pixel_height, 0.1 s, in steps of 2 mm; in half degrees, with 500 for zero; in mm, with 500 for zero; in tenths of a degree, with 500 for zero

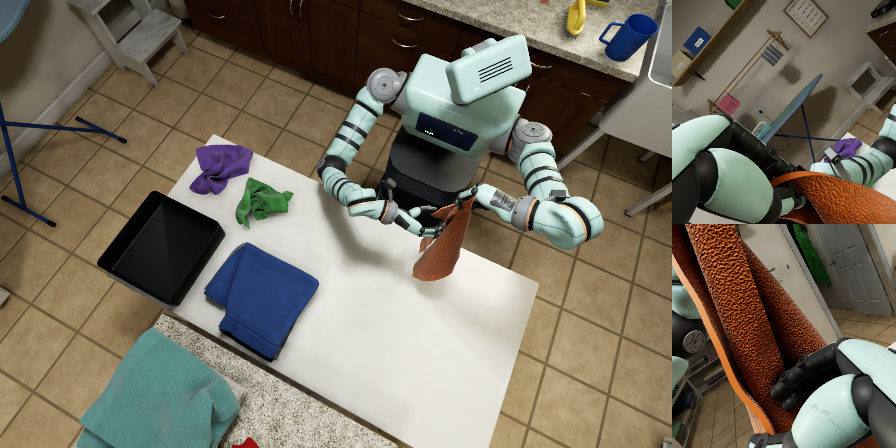R 273 908 385, 91 23 35, 36 0 -93, 30, tips 13 18 105, 18 61 105, 3 61 105. L 276 715 335, -33 92 21, 78 39 -48, 0, tips 13 -35 104, 18 -42 105, 3 -42 105. Base. Camera 2014, 1 93 37, 100 -1 0

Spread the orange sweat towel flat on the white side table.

R436216553500500500499t500501499i500500500m500500500 L464202649500500500500t505464477i496526484m502513491 B500500500
